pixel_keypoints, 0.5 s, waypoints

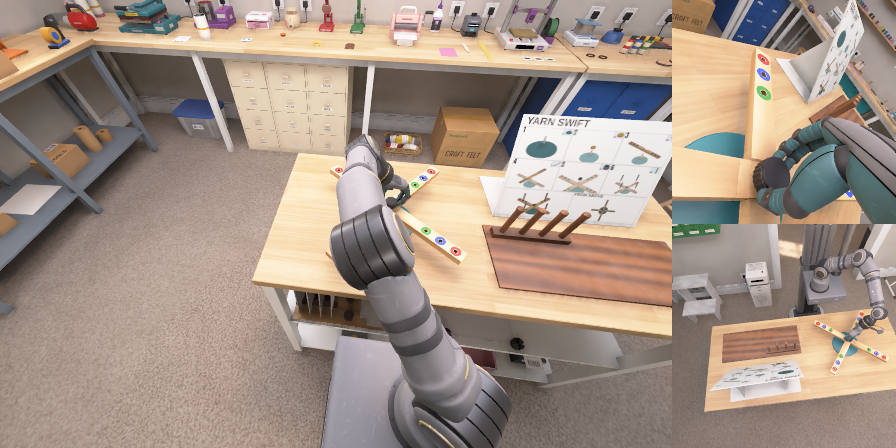R 159 -64 742, -1 62 79, 99 -12 11, 29, tips 13 18 104, 20 59 105, 6 58 105. Base. Head 8 52. Camera 643, 0 -62 -79

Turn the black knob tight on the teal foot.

R562416501544462510563468493t501497500i500504500m500504500 B500500500
